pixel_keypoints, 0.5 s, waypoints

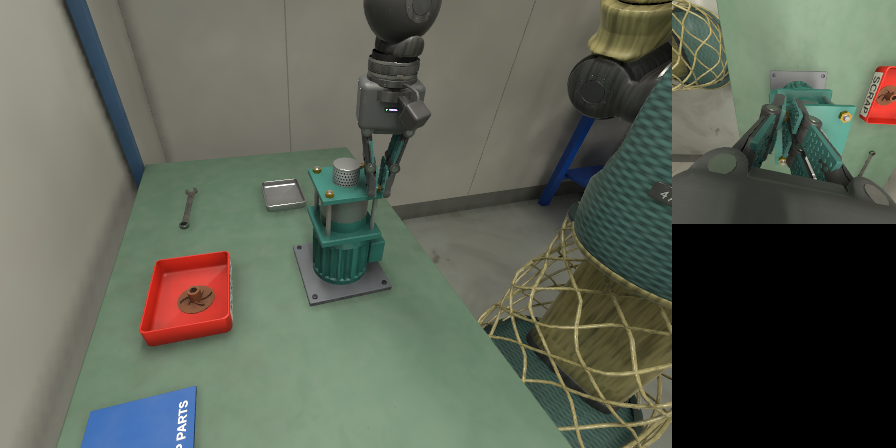R 65 -69 504, -4 79 61, -100 -2 -4, 8. Camera 1234, 5 -79 -61

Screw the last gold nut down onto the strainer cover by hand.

R552315498553434497529432501
